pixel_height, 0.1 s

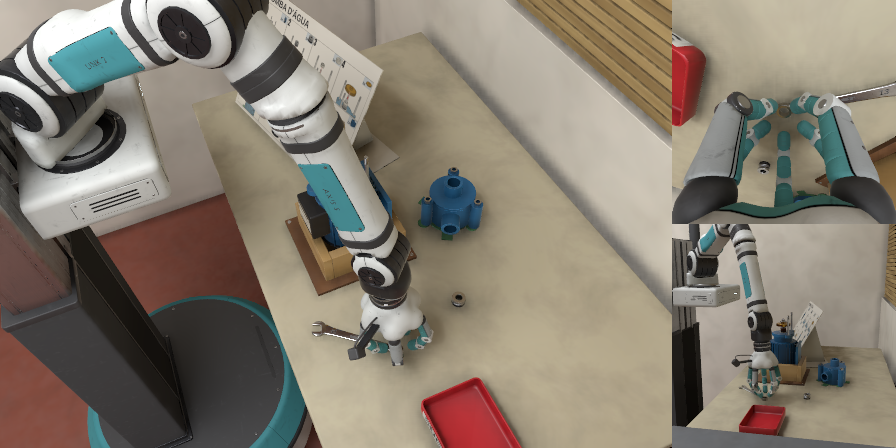R 30 942 478, 9 100 -3, -1 3 100, 36, tips 0 -26 147, 25 -8 147, 15 21 146, -15 21 147, -25 -8 147. Base. Camera 973, -6 78 62, 100 8 0

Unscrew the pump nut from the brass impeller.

R394325064501515500487t500509500i492503500m496494500r505493500l508503500 B500500500
